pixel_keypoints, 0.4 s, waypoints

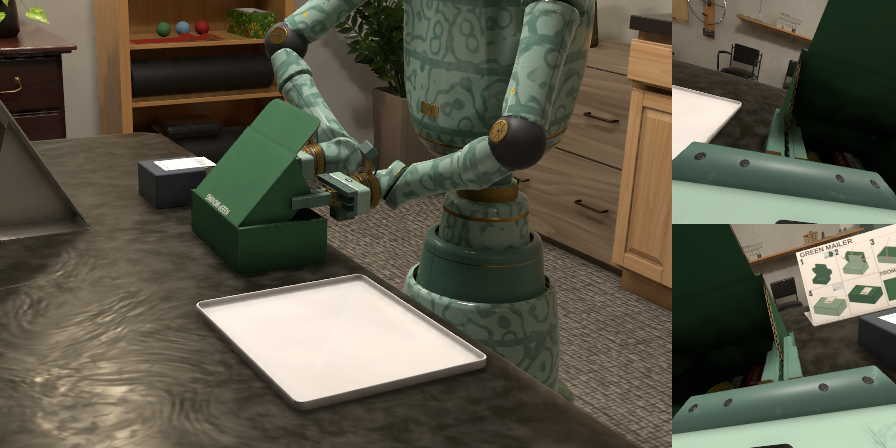R -173 -104 1923, -89 16 -42, -45 -28 85, 2. L -71 -38 1733, -87 15 -47, -49 -32 81, 2. Base. Camera 1294, 3 -95 -31

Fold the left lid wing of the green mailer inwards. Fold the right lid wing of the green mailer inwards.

R467408502413420502409417499 L518455501456467499460471501 B500500500
